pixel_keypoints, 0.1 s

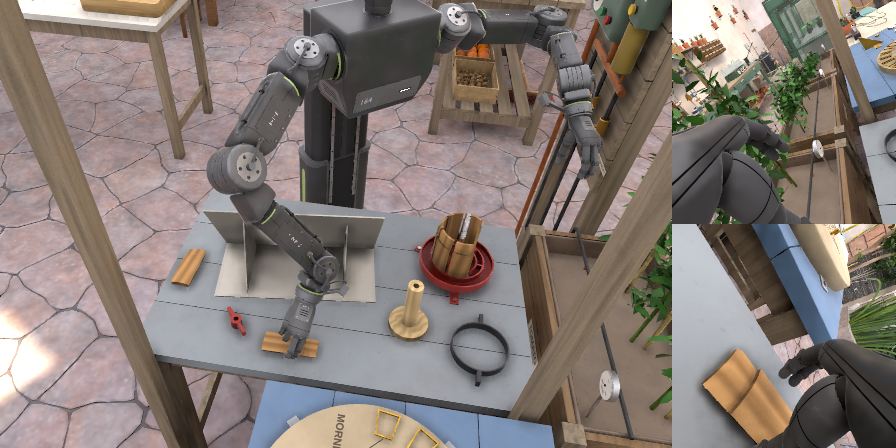R -100 275 1221, -36 64 68, -13 69 -72, 65, tips 12 1 105, 20 78 106, 5 78 105, -9 34 56, -18 33 50. L 553 -134 1214, -15 87 47, -34 -49 81, 69, tips 13 1 105, 20 -80 106, 6 -80 105, -9 -34 55, -18 -33 50. Base. Camera 1837, 3 -72 -69

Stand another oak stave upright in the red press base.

R474638510461657507455698512t500500500i500500500m500500500r500500499l500500499 L752340501721404498745425503t500501500i500500500m500500500r500500500l500500500 B500500500
